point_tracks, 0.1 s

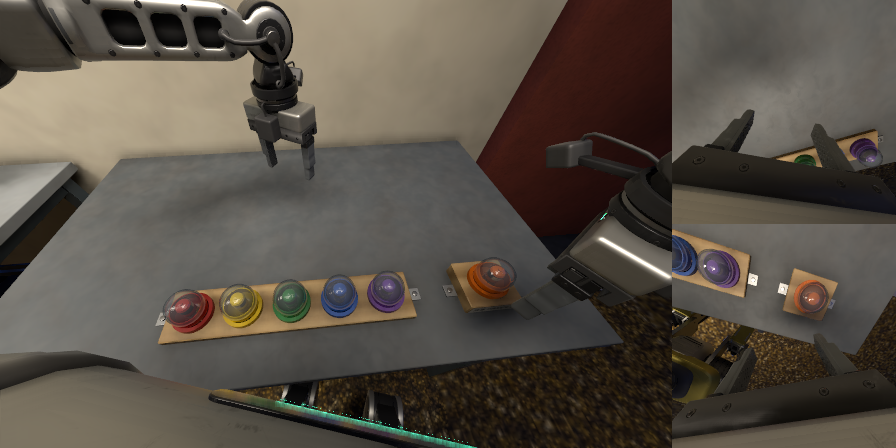R 256 76 273, -1 63 78, 82 -44 36, 80. L -92 -117 451, 0 64 77, 89 35 -30, 80. Base. Head 10 51. Camera 432, 0 -63 -77
0: (655.3, 223.1, 0.180)
1: (523.9, 309.1, 0.254)
2: (563.7, 264.4, 0.291)
10: (277.1, 102.4, 0.359)
11: (310.6, 172.1, 0.437)
12: (269.3, 158.4, 0.466)
base: (0.000, 0.000, 0.000)
head: (0.176, 0.885)

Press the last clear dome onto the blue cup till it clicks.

0: (656.0, 223.3, 0.179)
1: (525.2, 309.6, 0.254)
2: (565.0, 264.8, 0.291)
10: (277.1, 102.5, 0.359)
11: (310.5, 172.2, 0.437)
12: (269.3, 158.4, 0.466)
head: (0.173, 0.883)
